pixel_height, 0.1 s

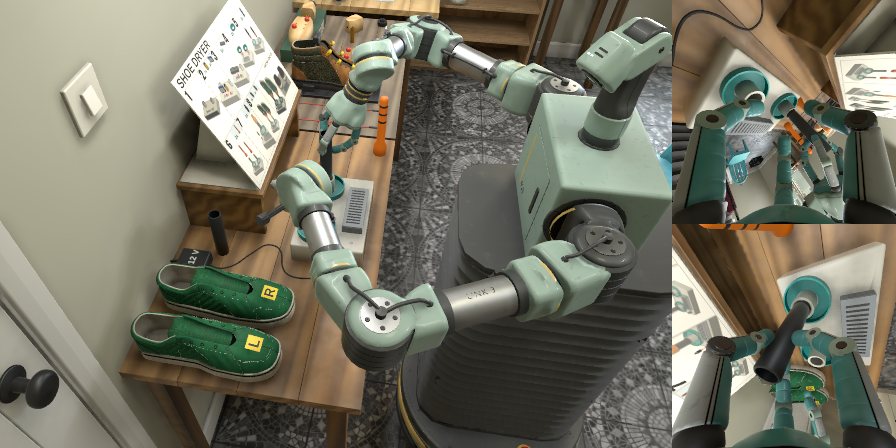R -14 752 952, -40 92 1, 49 22 -84, 25, tips 0 -21 146, 16 9 145, -19 10 146. L -70 764 785, -8 75 66, -89 -36 29, 52, tips 0 34 146, 29 -17 147, -30 -17 147. Base. Camera 951, 1 73 68, 100 -1 0

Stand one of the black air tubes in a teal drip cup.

R326149188500500499485t499516492i488491493m517484489 L300198187500500500501t500500500i500500500m500500500 B500500500
